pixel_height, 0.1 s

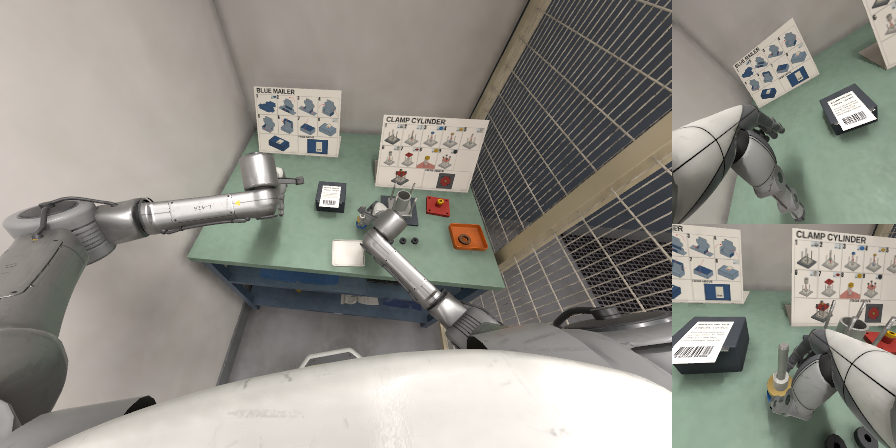R 107 705 526, -44 87 22, 47 1 88, 23, tips 14 24 134, 17 77 135, 7 49 68, -11 46 60. L -173 547 494, 0 100 0, 16 0 -99, 104, tips 9 10 133, 25 -112 135, 6 -113 135, -11 -113 131. Base. Camera 755, 0 82 58, 100 0 0

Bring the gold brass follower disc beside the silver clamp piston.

R362219040500500500485t501512498i501488498m500500500r500500500 L282197209 B500500500
